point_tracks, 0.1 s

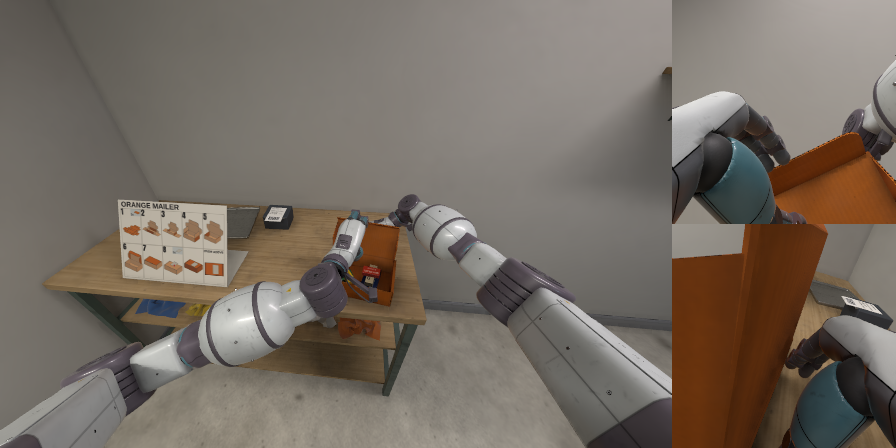R 114 117 904, -24 90 37, -95 -29 9, 119, tips 21 -14 152, 29 130 154, 6 130 155. L 73 40 682, 29 6 96, -12 99 -3, 58, tips 21 -20 153, 30 -96 155, 6 -99 154. Base. Head 5 37. Camera 1534, 0 -80 -60
0: (372.6, 225.5, 0.860)
1: (380.5, 257.6, 0.898)
2: (347.0, 247.1, 0.911)
3: (0.021, -0.014, 0.152)
4: (0.029, 0.130, 0.154)
5: (0.006, 0.130, 0.155)
10: (350.5, 236.1, 0.567)
11: (357.8, 249.3, 0.681)
12: (360.9, 223.6, 0.683)
13: (0.021, -0.020, 0.153)
14: (0.030, -0.096, 0.155)
15: (0.006, -0.099, 0.154)
base: (0.000, 0.000, 0.000)
head: (0.086, 0.644)

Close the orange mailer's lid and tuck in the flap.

0: (372.6, 225.8, 0.861)
1: (380.5, 257.8, 0.899)
2: (347.0, 247.4, 0.912)
4: (0.030, 0.130, 0.154)
10: (356.6, 217.2, 0.566)
11: (359.4, 243.2, 0.667)
12: (362.4, 218.7, 0.689)
15: (0.006, -0.097, 0.154)
